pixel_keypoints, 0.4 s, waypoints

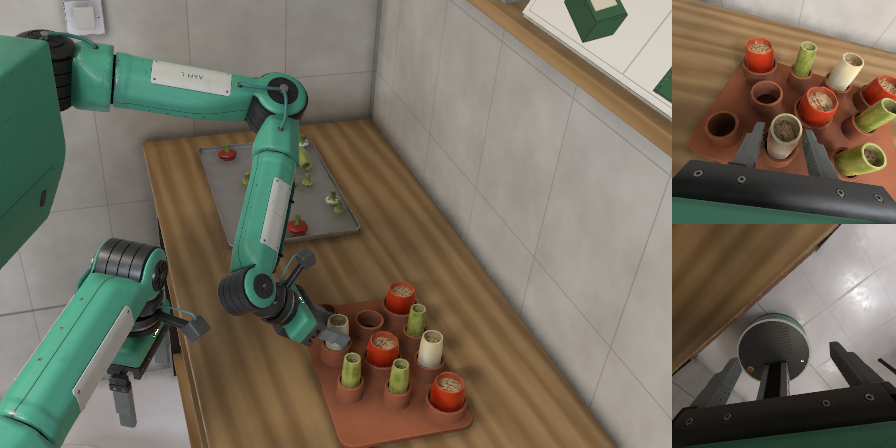R -267 227 1076, -5 82 57, -19 55 -81, 110. L -1 185 1353, 68 37 63, 39 54 -74, 47. Base. Camera 1854, 5 -82 -57

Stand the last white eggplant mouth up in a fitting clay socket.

R302644500 L450614494507667493491626496 B500500500
